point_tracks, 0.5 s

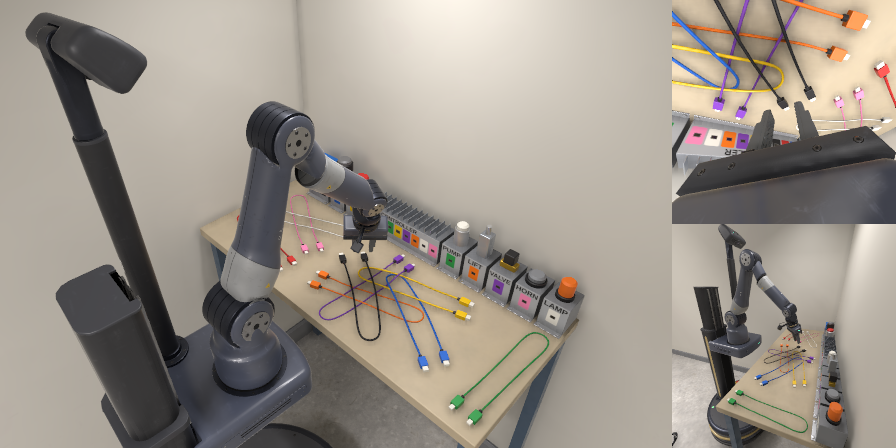R 73 62 1311, -1 55 84, -100 -1 -1, 32. Base. Camera 939, -3 -80 -60
0: (364.9, 221.6, 1.210)
1: (371.6, 246.0, 1.311)
2: (352.4, 245.8, 1.311)
base: (0.000, 0.000, 0.000)

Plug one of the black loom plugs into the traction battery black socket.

0: (366.1, 229.7, 1.268)
1: (370.4, 248.8, 1.376)
2: (352.4, 251.0, 1.369)
